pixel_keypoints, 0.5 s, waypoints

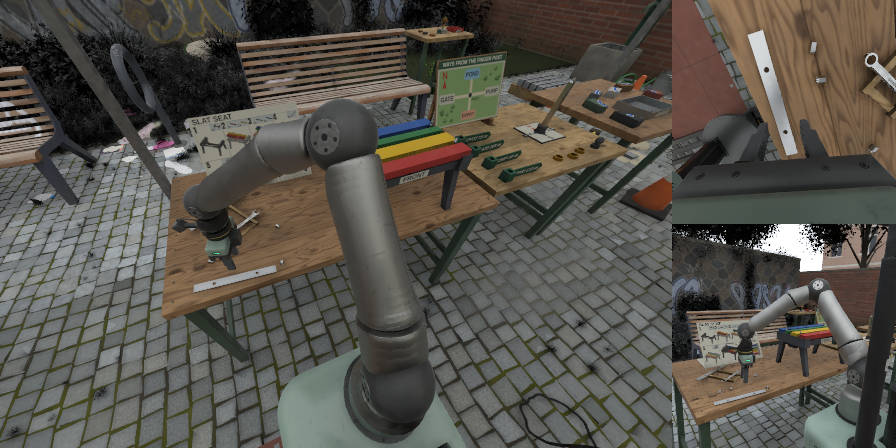R -296 100 697, -3 67 74, -11 -74 66, 42. Camera 678, 0 -67 -75

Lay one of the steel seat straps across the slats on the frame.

R383539559398586554397560549
